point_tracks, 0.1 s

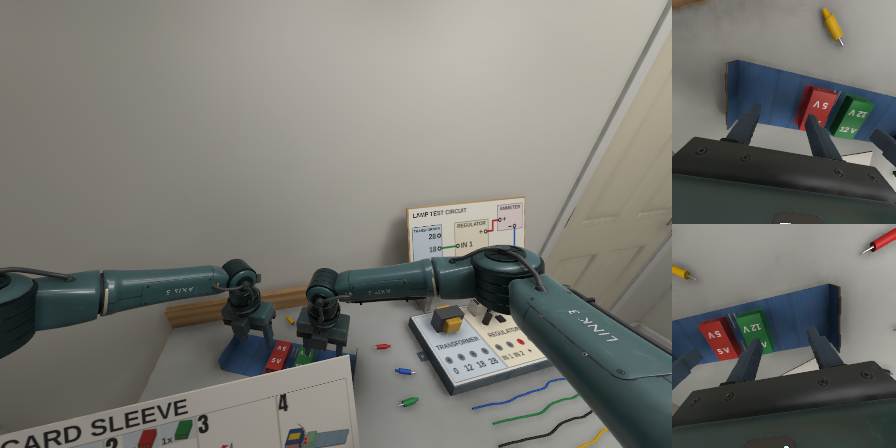R -31 310 540, -4 88 47, 98 12 -15, 63. L -203 298 573, 3 89 45, 98 6 -19, 62. Base. Camera 593, 0 -88 -47
0: (322.8, 317.5, 0.484)
1: (305.6, 347.9, 0.547)
2: (339.1, 355.2, 0.534)
10: (245.8, 305.5, 0.518)
11: (270.6, 342.1, 0.565)
12: (241.2, 336.9, 0.580)
base: (0.000, 0.000, 0.000)

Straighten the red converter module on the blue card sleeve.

0: (344.4, 322.4, 0.478)
1: (323.2, 352.3, 0.540)
2: (357.5, 360.3, 0.528)
10: (264.9, 312.0, 0.514)
11: (287.1, 348.5, 0.562)
12: (257.1, 342.2, 0.577)
